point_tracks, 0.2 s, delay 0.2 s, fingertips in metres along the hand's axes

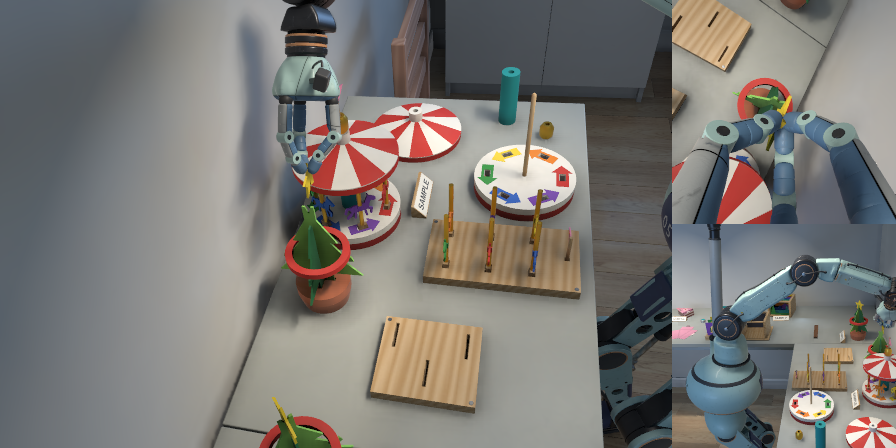R -44 -87 896, -2 98 19, -97 -6 23, 1, tips 0 -10 147, 6 4 147, -7 4 145. Base. Camera 832, -12 -70 -71
0: (305.0, 77.3, 0.874)
1: (311.2, 162.8, 0.894)
2: (297.6, 162.2, 0.899)
3 thumb: (0.000, -0.010, 0.147)
4 index: (0.006, 0.004, 0.147)
5 middle: (-0.007, 0.004, 0.145)
base: (0.000, 0.000, 0.000)

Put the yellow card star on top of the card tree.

0: (303.8, 79.4, 0.871)
1: (309.9, 165.1, 0.891)
2: (296.6, 164.6, 0.895)
3 thumb: (0.000, 0.001, 0.141)
4 index: (0.000, -0.005, 0.142)
5 middle: (-0.002, -0.002, 0.141)
